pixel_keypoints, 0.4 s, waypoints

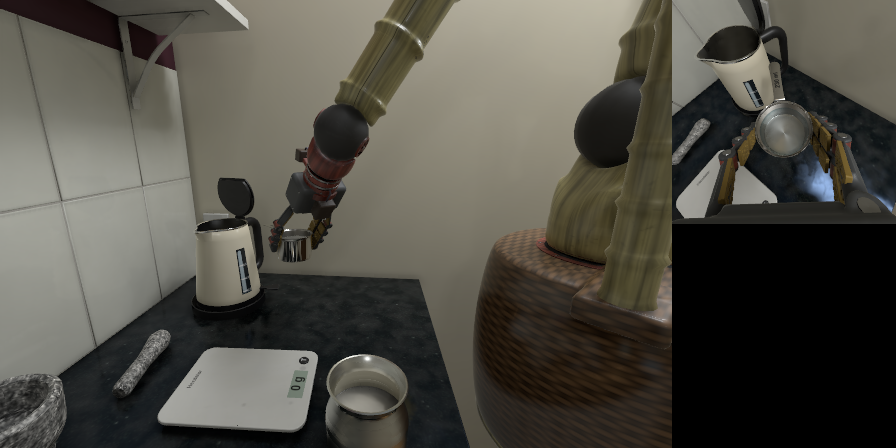R -88 35 664, -35 62 71, 84 -14 53, 76. Camera 400, -1 -97 -25

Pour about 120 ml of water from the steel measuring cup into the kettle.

R434424527399490511435481517
